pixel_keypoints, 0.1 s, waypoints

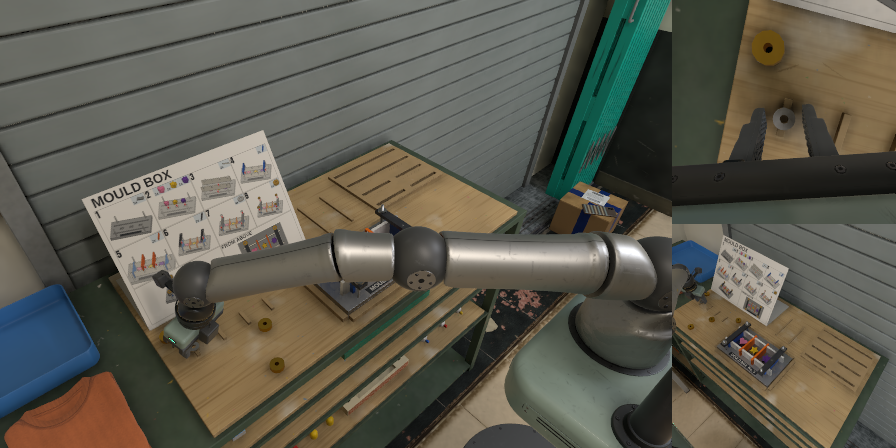R -288 241 917, -26 63 73, 50 -56 66, 35. Camera 807, 0 -77 -64

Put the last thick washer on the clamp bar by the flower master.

R359633499353682512360671487
